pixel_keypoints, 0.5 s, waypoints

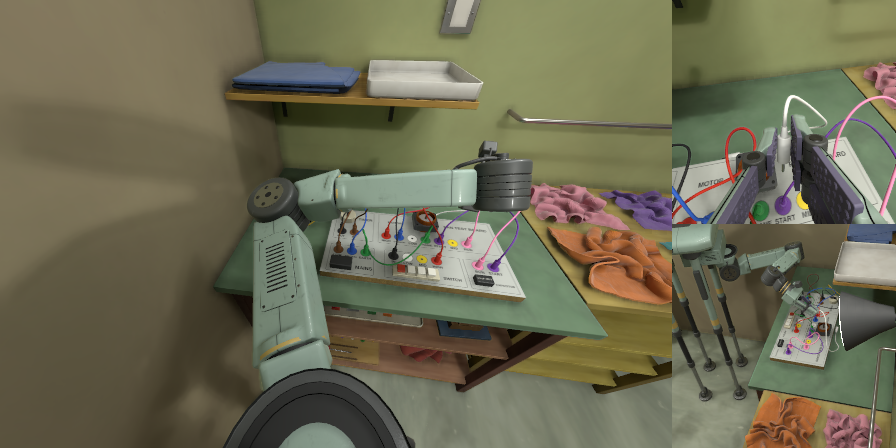R 310 -90 554, 30 -14 94, 94 24 -26, 13. Base. Camera 514, 0 -73 -69

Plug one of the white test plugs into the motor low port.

R609461490593454491605456496 B500500500
